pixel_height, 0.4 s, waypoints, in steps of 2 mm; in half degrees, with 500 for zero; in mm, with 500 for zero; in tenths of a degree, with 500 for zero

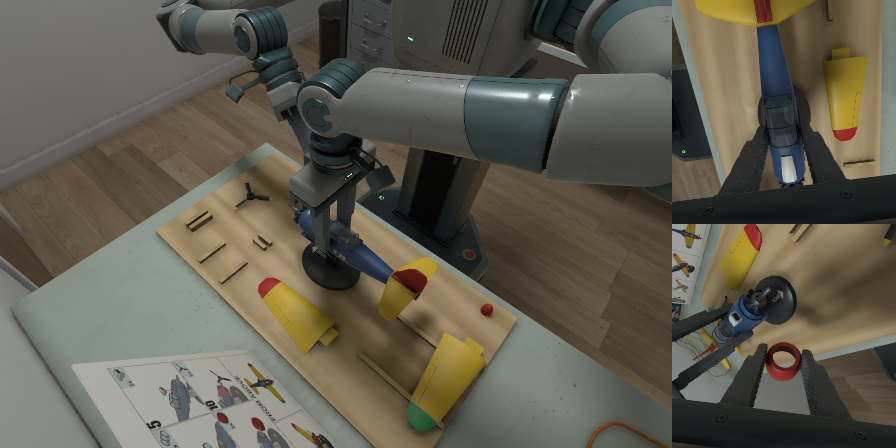R -6 499 501, 43 73 -53, 9 55 83, 44. L 6 519 384, 0 100 0, -66 0 -75, 42. Base. Camera 1427, 2 79 62, 100 -2 0

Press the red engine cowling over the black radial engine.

R275170474540548453490 L332233454500500500486 B500500500
